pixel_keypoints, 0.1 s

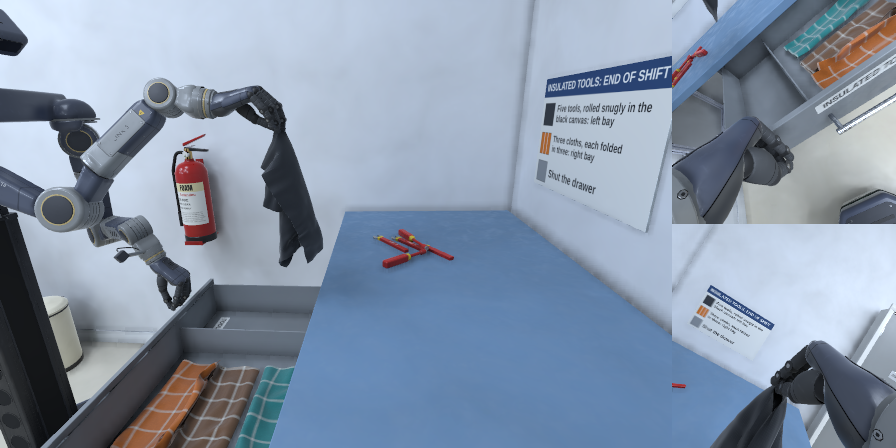R -125 -211 775, 73 63 26, 69 -67 -29, 0, tips 14 43 125, 27 48 125, 4 53 127, -13 47 122, -27 49 109. L -470 234 1025, -10 96 26, -99 -13 7, 0, tips 15 -41 124, 21 -51 126, 4 -50 125, -12 -51 122, -27 -53 109. Base. Camera 1282, -4 -95 -30

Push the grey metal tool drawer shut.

R398294500439360500445349500t504528488i493488494m501490495r500501500l500500500 L339562500337618500344620500t500496499i500503499m500501500r500500500l500500500 B500500500
